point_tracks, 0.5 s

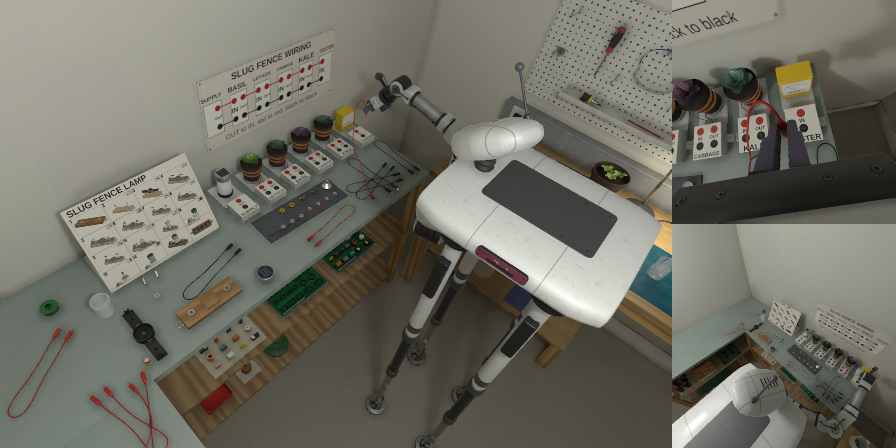R 133 -485 1902, -51 18 84, 68 -52 53, 10. Base. Camera 2166, 9 -65 -76
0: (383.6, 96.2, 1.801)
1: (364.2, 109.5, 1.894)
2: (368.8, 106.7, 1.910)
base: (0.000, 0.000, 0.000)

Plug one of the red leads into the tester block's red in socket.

0: (379.8, 112.0, 1.905)
1: (358.9, 114.9, 1.991)
2: (361.9, 113.2, 2.001)
